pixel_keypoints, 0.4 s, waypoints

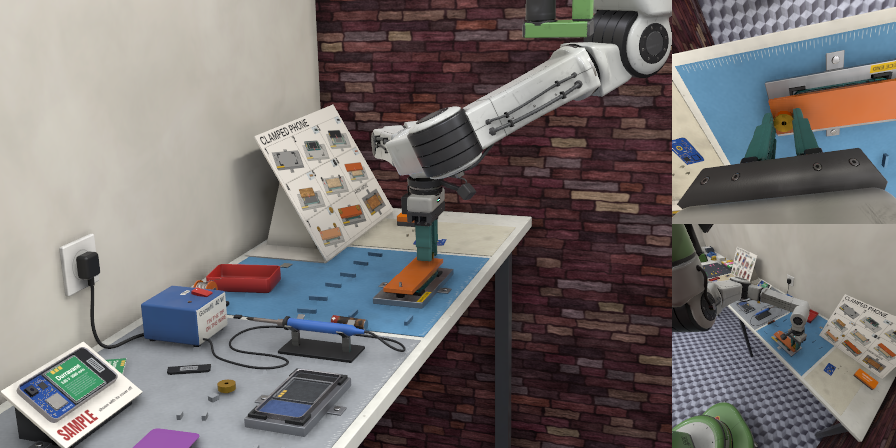R 179 55 1913, 4 96 28, -38 27 -89, 27. Base. Camera 1448, -4 -96 -27

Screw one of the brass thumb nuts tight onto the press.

R588452500595539490585540509 B500500500
